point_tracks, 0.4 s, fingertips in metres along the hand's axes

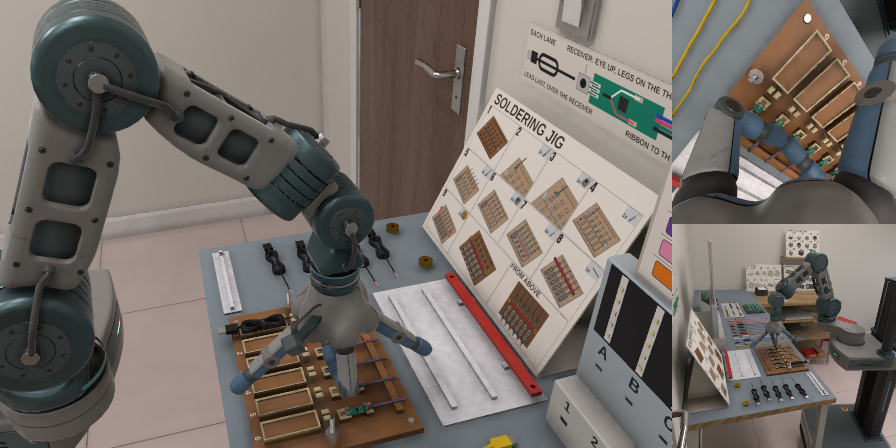R -2 205 818, -1 85 53, -27 -51 82, 0, tips 0 -8 128, 127 0 135, 0 9 128, -128 0 134. Base. Camera 1459, -2 -85 -53
0: (333.8, 305.9, 0.755)
1: (335.2, 380.5, 0.810)
2: (331.2, 369.9, 0.827)
3 thumb: (0.000, -0.008, 0.128)
4 index: (0.127, 0.000, 0.135)
5 middle: (0.000, 0.009, 0.128)
6 ring: (-0.128, 0.000, 0.134)
base: (0.000, 0.000, 0.000)

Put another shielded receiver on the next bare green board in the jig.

0: (334.0, 324.2, 0.772)
1: (335.7, 396.0, 0.828)
2: (331.7, 385.3, 0.844)
3 thumb: (0.000, -0.003, 0.123)
5 middle: (0.000, -0.001, 0.119)
